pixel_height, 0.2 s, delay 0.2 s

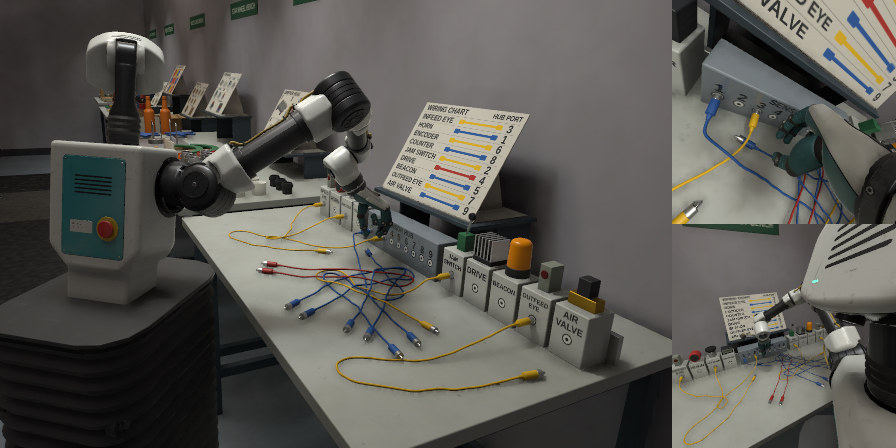R 115 439 1373, -1 100 -1, 98 1 18, 20, tips 15 29 124, 24 65 125, 7 65 125, -10 40 66, -21 39 60. Base. Camera 522, 1 29 96, 100 -3 0

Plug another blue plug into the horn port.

R373238063501501500501t500500500i500500500m500499500r500500500l500500500 B500500500
